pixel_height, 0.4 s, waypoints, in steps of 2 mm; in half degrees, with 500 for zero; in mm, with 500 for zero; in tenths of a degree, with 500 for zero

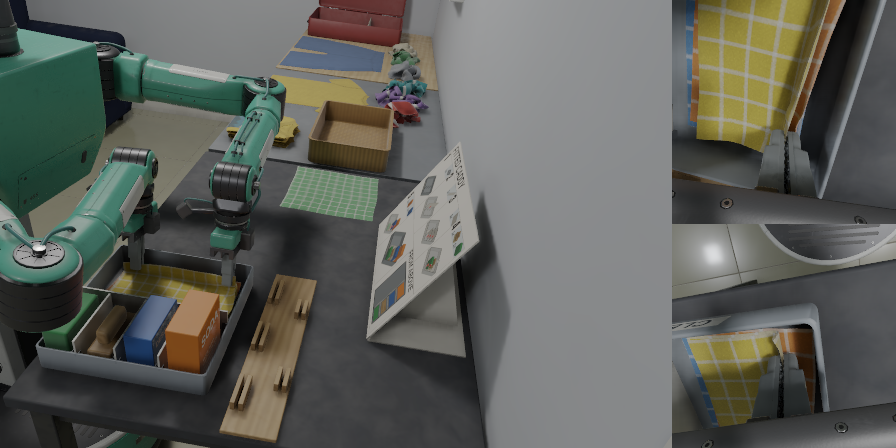R -341 689 869, -1 99 -17, 13 17 98, 2. L -148 685 838, -3 99 -16, 13 17 98, 2. Base. Camera 1523, 6 53 84, 99 -11 0

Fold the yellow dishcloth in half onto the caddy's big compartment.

R131260426500500500498 L224276427500500500498 B500500500
